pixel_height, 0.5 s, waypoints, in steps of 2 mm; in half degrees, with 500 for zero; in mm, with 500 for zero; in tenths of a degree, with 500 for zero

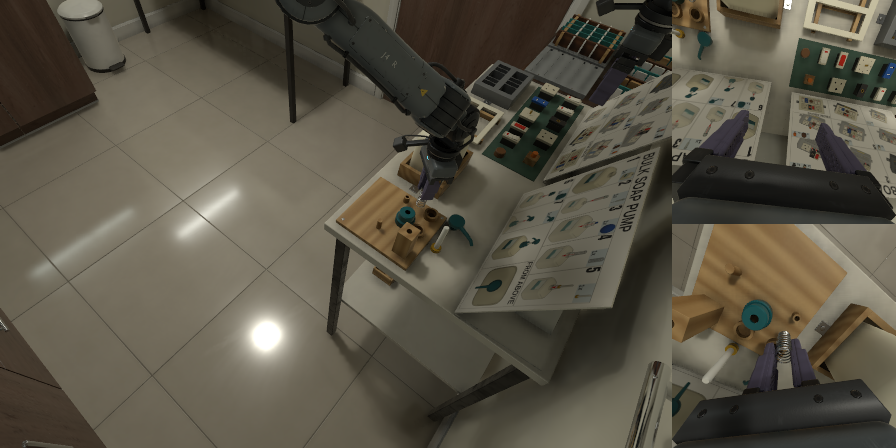R 248 639 552, 0 100 0, -9 0 100, 22. L 578 415 656, 0 100 0, 63 0 78, 94. Base. Camera 1505, 5 82 57, 100 -6 0

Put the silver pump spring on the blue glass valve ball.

R447134495500531500497 L606085545 B500500500
